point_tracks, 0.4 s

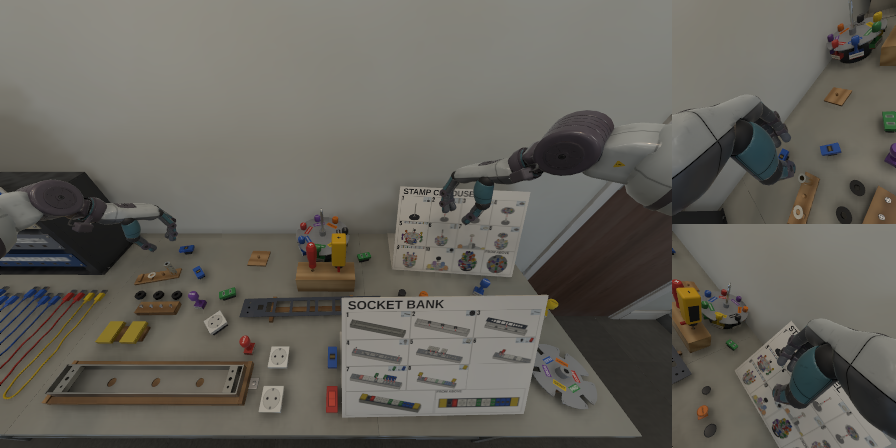R 324 -33 594, -1 75 66, -43 -60 67, 35, tips 21 30 153, 34 86 155, 9 86 154. L -556 52 709, 1 74 67, -49 58 -64, 35, tips 22 -30 153, 33 -85 154, 10 -86 155. Base. Head 0 42. Camera 1458, 0 -74 -67
0: (476.6, 169.6, 0.514)
1: (465.9, 216.7, 0.575)
2: (449.3, 204.9, 0.612)
3: (0.021, 0.030, 0.153)
4: (0.034, 0.086, 0.155)
5: (0.009, 0.086, 0.154)
10: (136.8, 209.9, 0.629)
11: (150.6, 245.1, 0.692)
12: (167.9, 234.1, 0.727)
13: (0.022, -0.030, 0.153)
14: (0.033, -0.085, 0.154)
15: (0.010, -0.086, 0.155)
base: (0.000, 0.000, 0.000)
head: (0.000, 0.734)

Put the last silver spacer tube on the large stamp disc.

0: (476.6, 169.6, 0.514)
1: (465.9, 216.7, 0.575)
2: (449.3, 204.9, 0.613)
4: (0.034, 0.086, 0.154)
10: (135.1, 228.3, 0.666)
11: (148.8, 260.1, 0.729)
12: (164.4, 248.4, 0.766)
15: (0.009, -0.086, 0.155)
